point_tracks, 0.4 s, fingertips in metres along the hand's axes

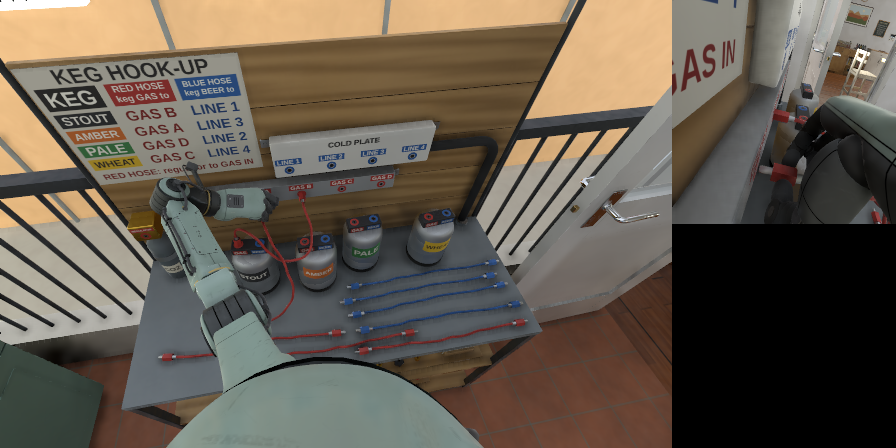R -209 -41 921, 17 23 96, 98 -13 -14, 6, tips 22 38 128, 24 72 131, 8 54 76, -14 51 68. Base. Camera 953, 0 -63 -78
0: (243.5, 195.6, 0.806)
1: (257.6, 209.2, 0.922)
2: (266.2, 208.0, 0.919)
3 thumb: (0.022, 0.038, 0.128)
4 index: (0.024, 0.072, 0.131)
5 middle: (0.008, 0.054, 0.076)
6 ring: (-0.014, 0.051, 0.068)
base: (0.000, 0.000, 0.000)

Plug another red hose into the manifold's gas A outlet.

0: (244.5, 195.3, 0.810)
1: (258.5, 206.1, 0.928)
2: (265.2, 205.2, 0.926)
3 thumb: (0.023, 0.049, 0.123)
4 index: (0.026, 0.060, 0.125)
6 ring: (-0.014, 0.051, 0.069)
